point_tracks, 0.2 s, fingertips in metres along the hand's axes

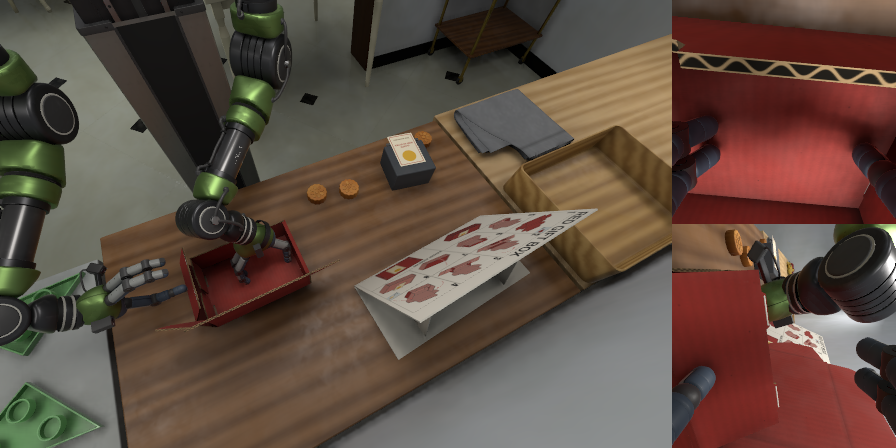R -324 110 583, 89 -33 31, 11 -50 -86, 98, tips 0 -58 146, 12 58 147, -12 58 147. L -175 108 748, 4 64 77, 90 -36 25, 93, tips 0 57 145, 12 -53 145, -12 -53 147. Base. Camera 736, 3 -47 -88
0: (97.9, 305.3, 0.546)
1: (178.3, 289.2, 0.634)
2: (156.1, 268.3, 0.532)
3 thumb: (0.000, -0.058, 0.146)
4 index: (0.012, 0.058, 0.147)
5 middle: (-0.012, 0.058, 0.147)
10: (252.7, 237.3, 0.655)
11: (286.1, 257.4, 0.762)
12: (242.7, 275.5, 0.733)
13 thumb: (0.000, 0.057, 0.145)
14 index: (0.012, -0.053, 0.145)
15 middle: (-0.012, -0.053, 0.147)
base: (0.000, 0.000, 0.000)

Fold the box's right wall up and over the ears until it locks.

0: (114.6, 300.1, 0.555)
1: (192.1, 283.0, 0.638)
2: (168.9, 263.1, 0.535)
3 thumb: (0.000, -0.057, 0.146)
10: (254.9, 239.0, 0.670)
11: (286.9, 258.6, 0.776)
12: (245.5, 275.9, 0.749)
13 thumb: (0.000, 0.055, 0.146)
14 index: (0.012, -0.053, 0.147)
